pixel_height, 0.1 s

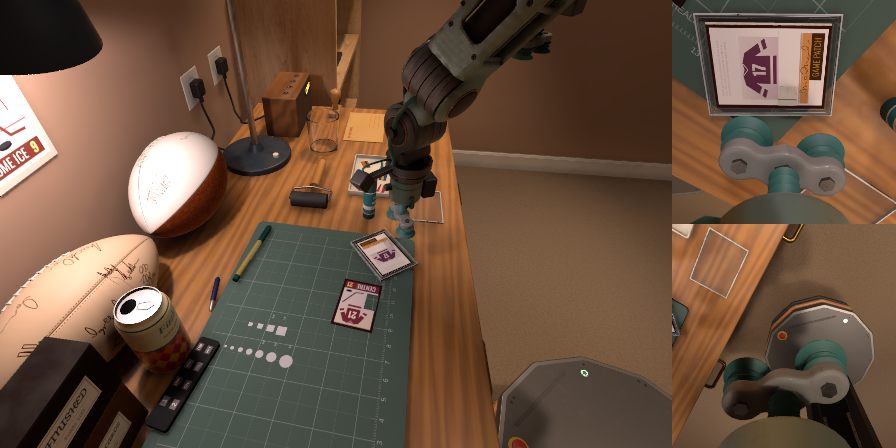R 303 192 605, 0 100 0, 80 0 59, 40. L 109 435 479, 0 100 0, -24 0 97, 40. Camera 490, -1 67 74, 100 1 0

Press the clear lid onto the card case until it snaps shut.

R529053298 L415206056500514500500
